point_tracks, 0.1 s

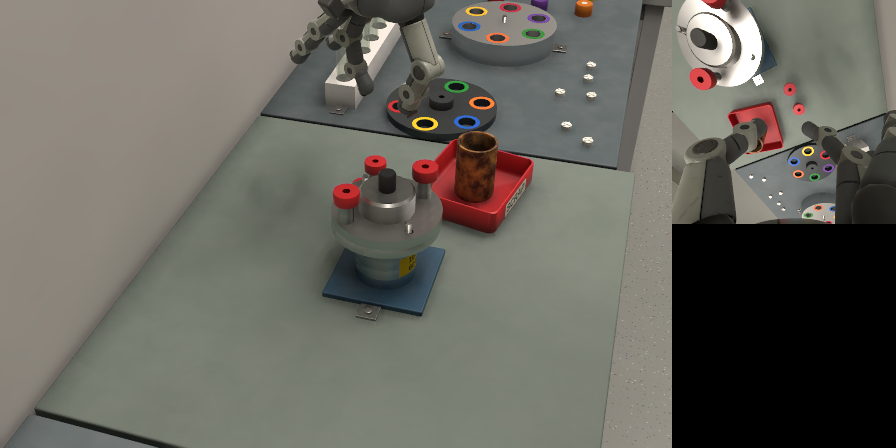R 61 -165 1102, 3 80 60, -68 -42 59, 48, tips 0 -36 176, 30 125 157, 0 35 178, -30 123 159. Camera 711, -2 -79 -61
0: (385.8, -7.2, 1.029)
1: (405.6, 96.6, 1.082)
2: (365.3, 77.7, 1.122)
3: (0.000, -0.036, 0.176)
4: (0.030, 0.125, 0.157)
5: (0.000, 0.035, 0.178)
6: (-0.030, 0.123, 0.159)

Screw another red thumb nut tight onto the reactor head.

0: (379.6, 2.7, 1.062)
1: (401.0, 101.5, 1.117)
2: (356.8, 85.6, 1.151)
3: (0.000, -0.037, 0.176)
6: (-0.030, 0.125, 0.156)
